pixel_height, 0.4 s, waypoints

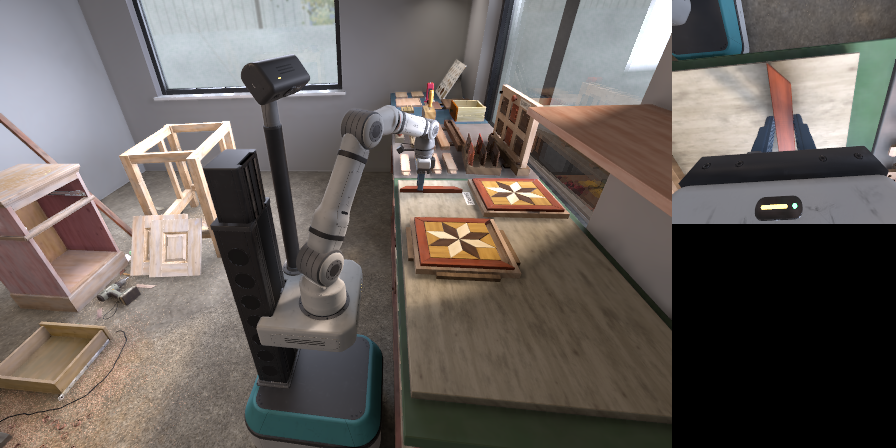R 302 578 1160, -1 100 0, 14 0 99, 26. Base. Camera 630, -3 54 84, 100 5 0

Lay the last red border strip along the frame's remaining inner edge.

R419179073500499499475
